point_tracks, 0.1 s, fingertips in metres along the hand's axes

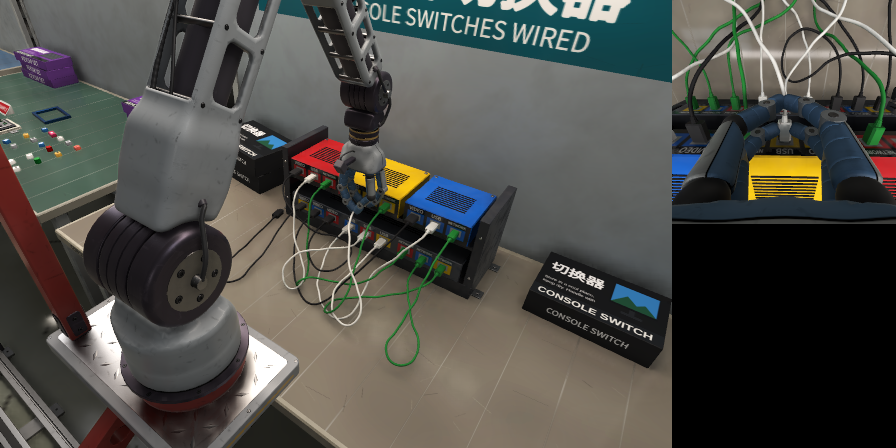R 54 -46 923, -1 81 58, -82 -34 46, 0, tips 19 -4 147, 18 5 146, -18 13 145, -18 -12 145. Base. Camera 1481, 2 -80 -59
0: (361.9, 152.6, 0.853)
1: (363.1, 203.5, 0.918)
2: (355.4, 200.7, 0.928)
3 thumb: (0.019, -0.004, 0.147)
4 index: (0.018, 0.005, 0.146)
5 middle: (-0.018, 0.013, 0.145)
6 ring: (-0.018, -0.012, 0.145)
base: (0.000, 0.000, 0.000)

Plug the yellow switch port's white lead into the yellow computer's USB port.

0: (364.1, 150.5, 0.859)
1: (365.5, 200.9, 0.925)
2: (357.9, 198.1, 0.934)
3 thumb: (0.018, 0.037, 0.113)
4 index: (0.018, -0.046, 0.095)
5 middle: (-0.018, -0.037, 0.103)
6 ring: (-0.018, 0.037, 0.102)
